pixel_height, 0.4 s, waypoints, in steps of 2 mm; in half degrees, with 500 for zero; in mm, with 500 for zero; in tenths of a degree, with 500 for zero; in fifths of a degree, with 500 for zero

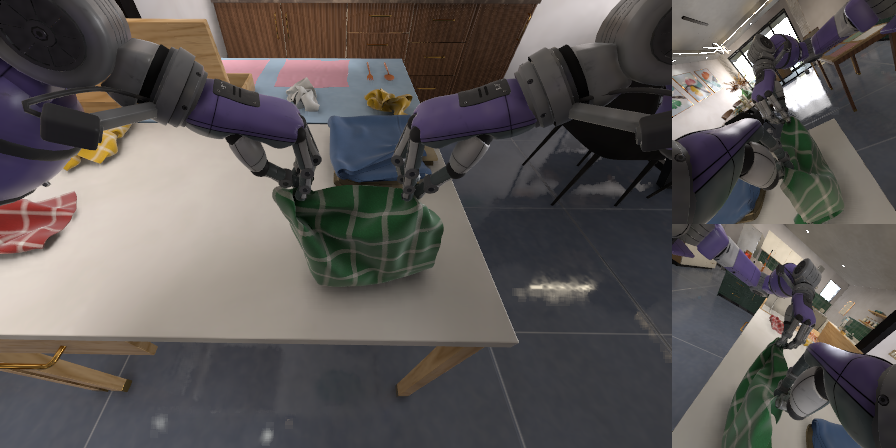R 98 222 244, -19 98 4, -95 -19 24, 0, tips 14 42 123, 21 52 126, 3 48 124, -12 47 121. L -54 223 243, 18 98 4, -95 19 -24, 0, tips 13 -58 116, 23 -54 125, 3 -54 124, -13 -51 122. Base. Head 0 50. Camera 1246, 0 77 64, 100 0 0

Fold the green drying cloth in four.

R413229495496495495500t506533482i497474487m502491495 L292229495495505505500t507486491i497518491m502508496r500500500 B500500500 E501499
